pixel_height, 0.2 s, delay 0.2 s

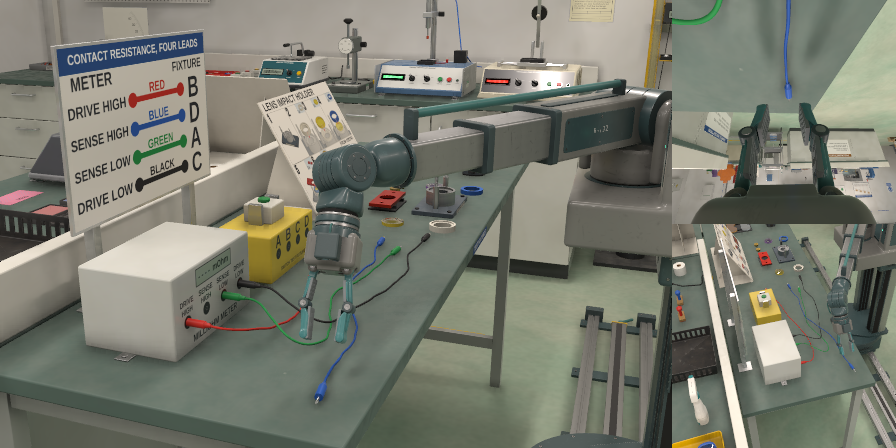R -17 455 968, -12 86 -50, 97 0 -24, 36. Base. Camera 530, 0 30 95, 100 0 0

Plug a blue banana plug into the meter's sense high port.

R326334071500493500500 B500500500
